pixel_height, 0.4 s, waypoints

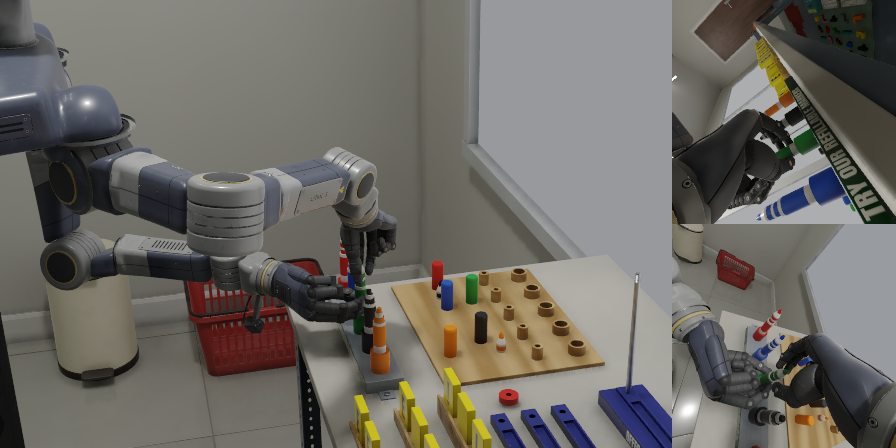R 10 779 1559, 0 100 -1, 27 1 96, 20, tips 15 29 124, 23 64 125, 6 64 125, -10 40 66, -21 39 59. L 4 835 1562, 100 5 8, -8 1 100, 12, tips 15 -33 124, 24 -60 125, 7 -60 125, -10 -43 56, -22 -42 51. Base. Camera 905, -2 41 91, 100 4 0

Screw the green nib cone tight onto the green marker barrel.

R360270125500414501499t500500500i500500500m500500500r500500500l501500500 L357300070500500500488t501481493i498510497m499508497r500501500l501501500 B500500500
